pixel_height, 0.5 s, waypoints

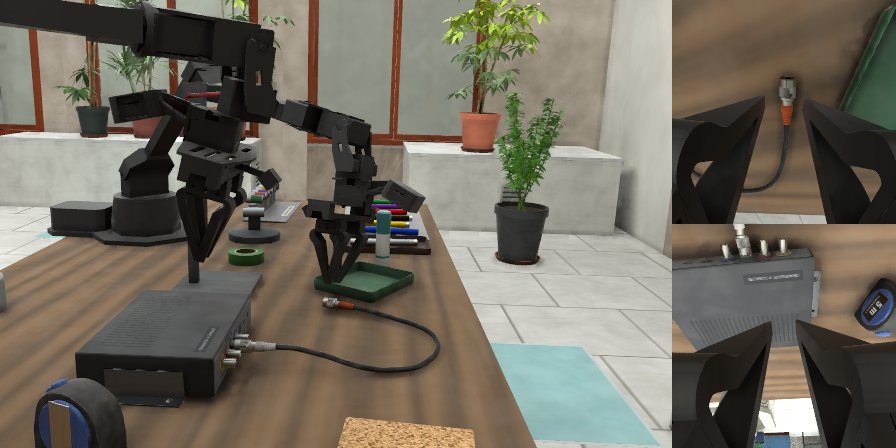R -133 165 620, -25 97 2, -8 0 -100, 17. L 5 265 860, -9 98 -20, 45 22 86, 27. Camera 313, 0 22 98, 100 -2 0

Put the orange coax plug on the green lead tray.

R200246148500500500500 L337297015501496499499
